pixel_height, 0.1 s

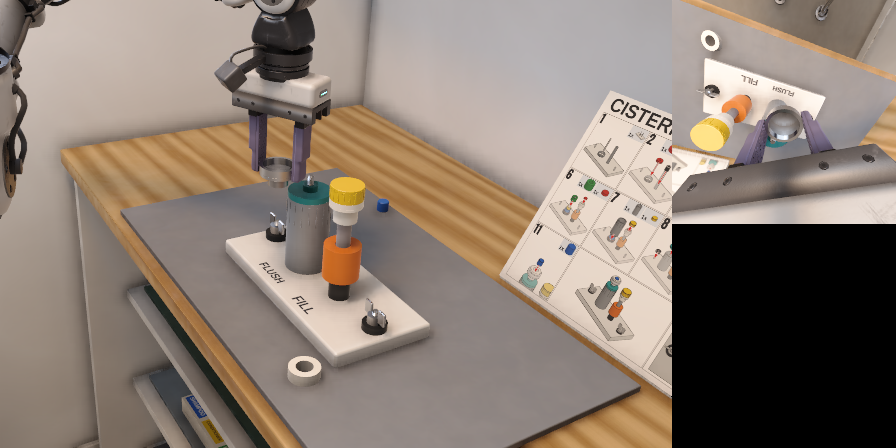R -44 409 915, 0 100 0, -89 0 46, 47. Base. Camera 595, 3 47 88, 100 -7 0

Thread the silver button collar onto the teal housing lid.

R285156195500481500494 B500500500
